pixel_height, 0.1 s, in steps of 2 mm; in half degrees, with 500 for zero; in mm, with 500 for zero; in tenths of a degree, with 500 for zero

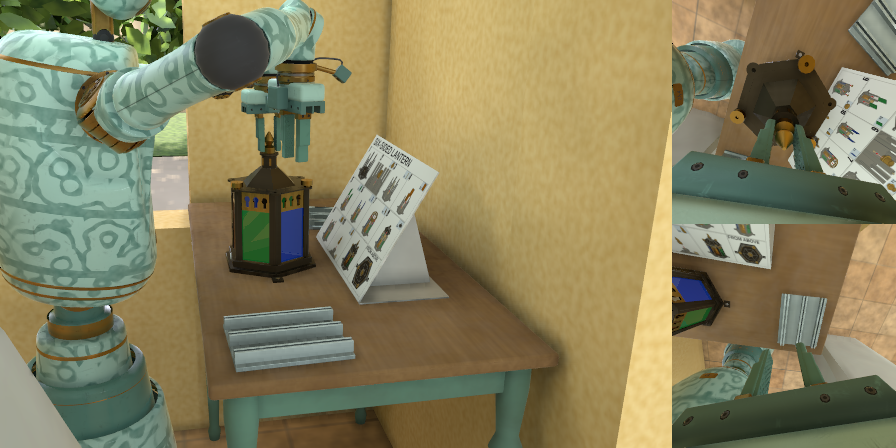R -65 235 1176, 0 100 -1, 57 0 -82, 34. L -139 286 1507, 1 100 -1, 92 0 40, 26. Base. Camera 1336, 1 29 96, 100 -2 0

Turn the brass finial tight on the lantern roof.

R294152551 L268145525500441500515 B500500500
